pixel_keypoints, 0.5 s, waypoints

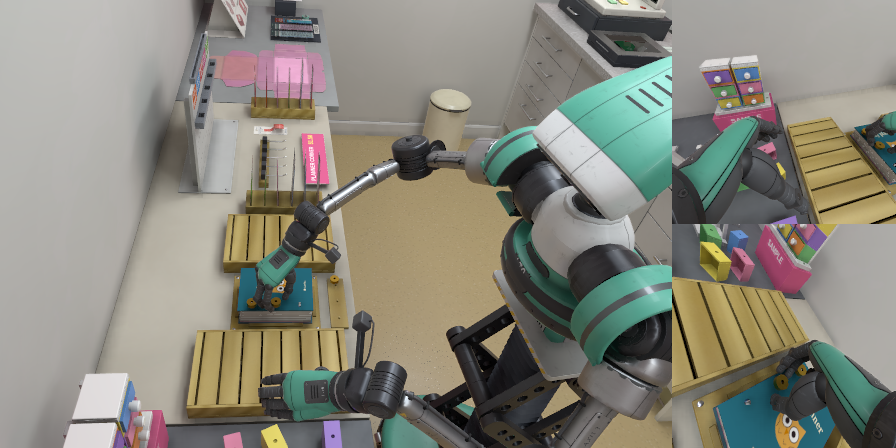R -138 179 1249, -7 74 67, -76 39 -52, 32, tips 15 24 124, 24 70 125, 7 70 125, -10 41 64, -22 40 58. L -65 279 940, -17 26 95, 98 -4 18, 96, tips 15 12 123, 21 -106 124, 4 -106 125, -13 -107 122, -28 -104 102. Base. Camera 1001, 9 -75 -65

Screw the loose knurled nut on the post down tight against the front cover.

R440557502441601503440621500t500507500i500497500m500496500r500499501l500500502 L470736501 B500500500
